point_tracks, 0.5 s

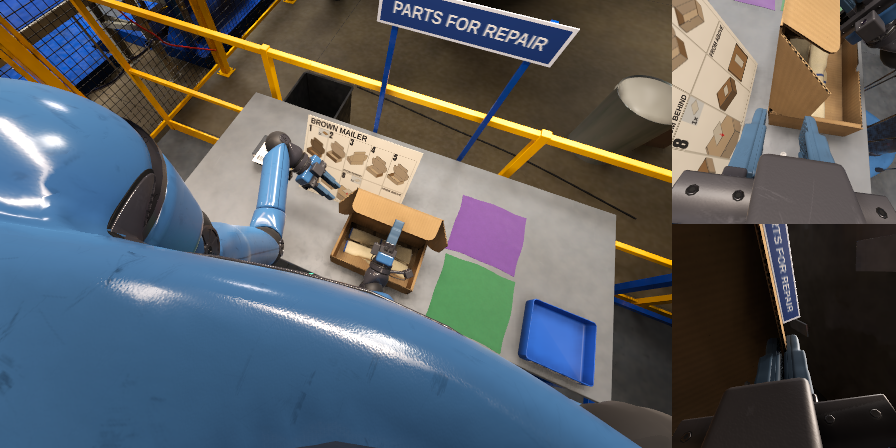R 190 1 793, 36 -93 -11, -19 4 -98, 7. L -10 -109 863, 70 54 47, -41 84 -36, 36. Base. Camera 962, 0 -40 -92
0: (382.5, 259.4, 0.806)
1: (397.5, 223.1, 0.807)
2: (397.8, 223.5, 0.780)
10: (304.4, 166.7, 0.807)
11: (328.3, 196.9, 0.853)
12: (335.3, 183.4, 0.873)
base: (0.000, 0.000, 0.000)

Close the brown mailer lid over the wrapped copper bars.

0: (382.4, 260.9, 0.786)
1: (397.0, 224.6, 0.809)
2: (398.3, 223.5, 0.767)
10: (304.5, 166.7, 0.807)
11: (328.4, 196.8, 0.853)
12: (335.4, 183.4, 0.873)
